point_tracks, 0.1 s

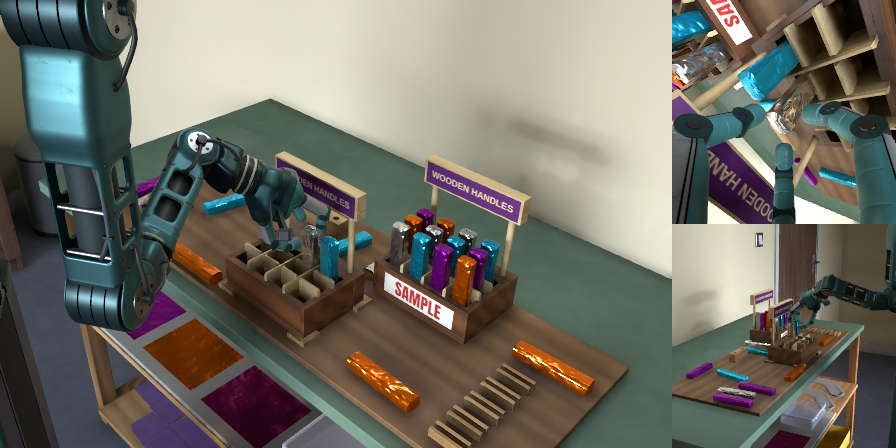R -53 7 1213, 40 48 78, -90 5 43, 40, tips 0 -28 152, 24 14 152, -25 14 152. Base. Camera 834, 2 -84 -55
0: (269.4, 190.1, 1.119)
1: (319.3, 226.2, 1.200)
2: (287.6, 227.8, 1.226)
3: (0.000, -0.028, 0.152)
4: (0.024, 0.014, 0.152)
5: (-0.025, 0.014, 0.152)
base: (0.000, 0.000, 0.000)

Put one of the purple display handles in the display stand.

0: (266.7, 182.2, 1.107)
1: (317.2, 219.3, 1.188)
2: (285.3, 221.0, 1.214)
4: (0.024, 0.014, 0.153)
5: (-0.024, 0.014, 0.152)
